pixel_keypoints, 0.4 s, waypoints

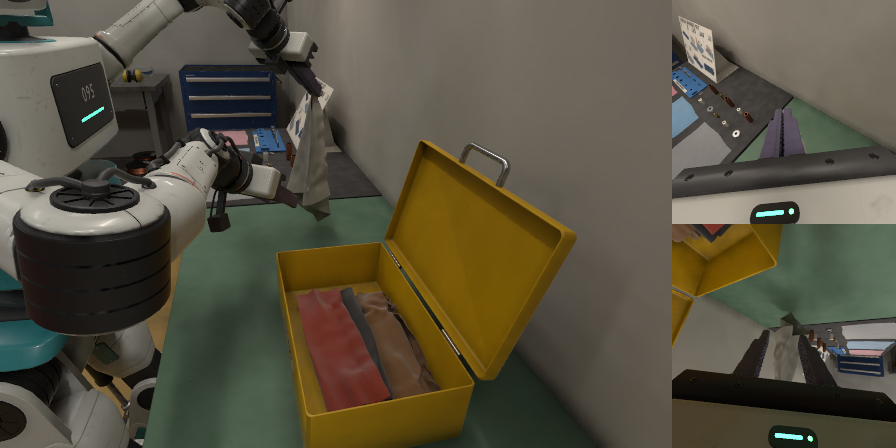R -114 -52 783, 28 16 94, -93 -20 31, 50. L -50 -311 893, 40 25 88, 85 26 -46, 3. Base. Camera 511, 3 -89 -46

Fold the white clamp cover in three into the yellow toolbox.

R421436510462462513431454508 L451248500481298502474297498 B500500500
